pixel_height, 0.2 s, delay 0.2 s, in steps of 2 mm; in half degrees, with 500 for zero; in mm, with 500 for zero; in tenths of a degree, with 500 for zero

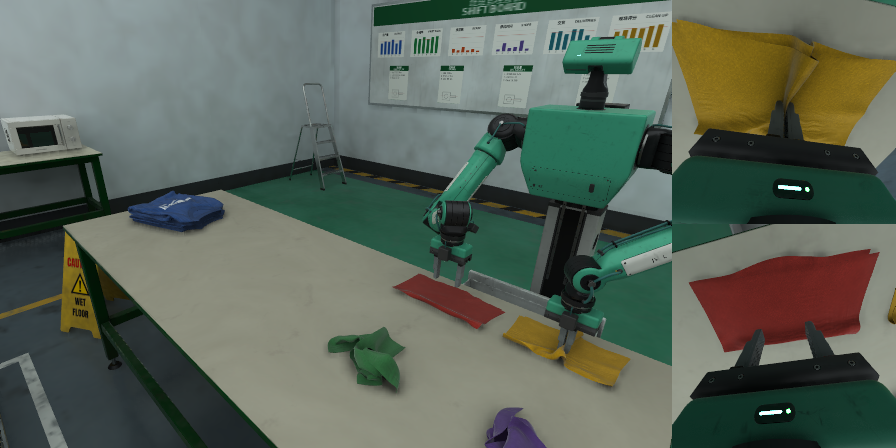R 336 579 1011, 0 100 1, 70 1 -71, 61. L 578 644 784, 0 100 0, 70 0 -71, 3. Base. Camera 1459, 0 37 93, 100 0 0

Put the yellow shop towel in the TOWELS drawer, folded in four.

R446277440 L565341415500500500497 B500500500
